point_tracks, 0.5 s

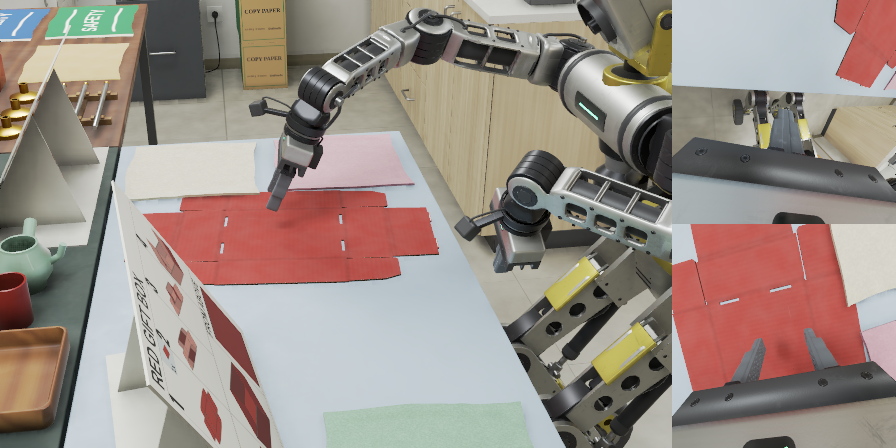R -107 -51 1530, -40 81 43, -4 -48 88, 55. L 247 59 1310, -6 56 83, -11 -83 55, 0. Base. Camera 739, -1 -88 -48
0: (299.7, 135.0, 1.478)
1: (272.9, 203.8, 1.497)
2: (274.0, 184.4, 1.563)
10: (519.6, 217.4, 1.211)
11: (499.4, 257.0, 1.315)
12: (502.3, 268.5, 1.305)
base: (0.000, 0.000, 0.000)

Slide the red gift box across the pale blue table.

0: (293.8, 148.0, 1.487)
1: (266.1, 215.9, 1.505)
2: (267.5, 196.1, 1.571)
10: (523.9, 225.0, 1.205)
11: (502.8, 261.5, 1.312)
12: (505.6, 273.3, 1.301)
